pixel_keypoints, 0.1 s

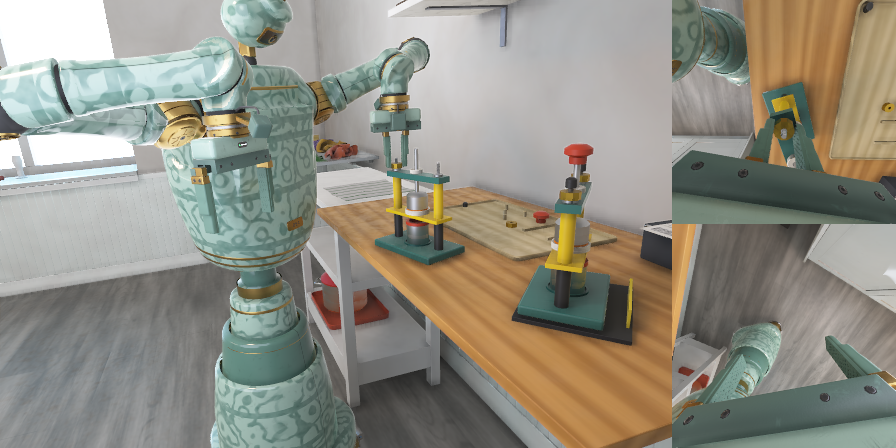R -147 -15 663, 8 96 28, -55 28 -79, 110. L 144 -148 1022, 7 96 28, 100 -9 5, 27. Base. Camera 1241, -7 -96 -28

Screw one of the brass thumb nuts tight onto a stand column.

R393367501 L557329500563406495555406505 B500500500
